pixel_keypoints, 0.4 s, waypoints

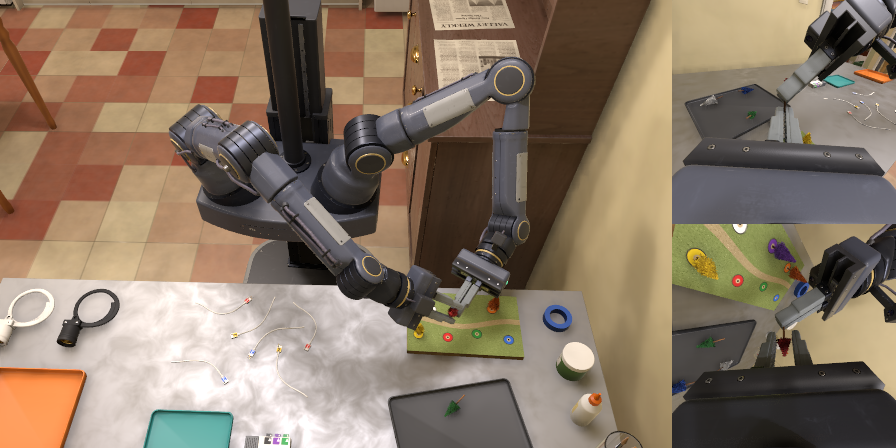R 231 175 1137, 84 35 41, 44 -89 -13, 22. L 248 175 1168, -58 74 -34, -81 -45 38, 2. Camera 1962, -3 -62 -79

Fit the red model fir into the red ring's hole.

R567602500610641500618617500 L647559500605614506633637493
